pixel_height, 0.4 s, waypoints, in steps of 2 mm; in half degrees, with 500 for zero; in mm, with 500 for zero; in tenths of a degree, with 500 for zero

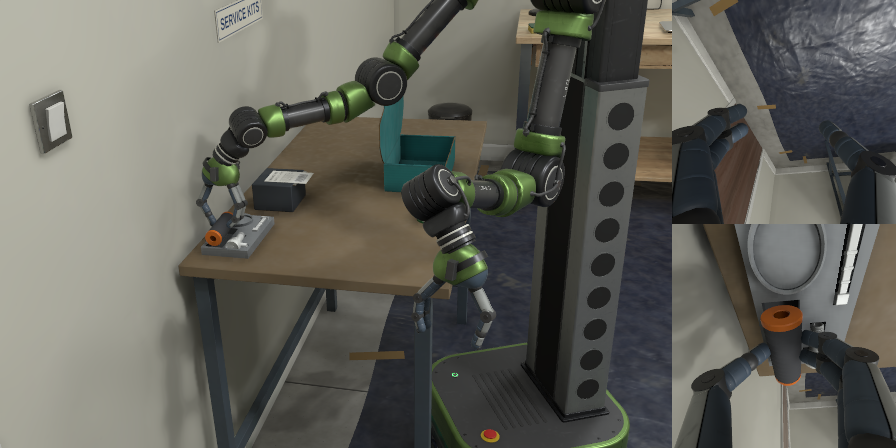R -305 736 1608, -5 98 -21, 97 0 -24, 30, tips 0 -23 145, 12 25 146, -12 24 146. L 161 702 1051, -15 98 -16, 83 3 -56, 79, tips 0 48 146, 12 -48 147, -12 -48 147. Base. Camera 1596, -2 43 90, 100 4 0

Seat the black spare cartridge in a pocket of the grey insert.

R221225423498500501486t500513496i500488497m500489497 L449330447500500500501t500500500i500500500m500499500 B500500501
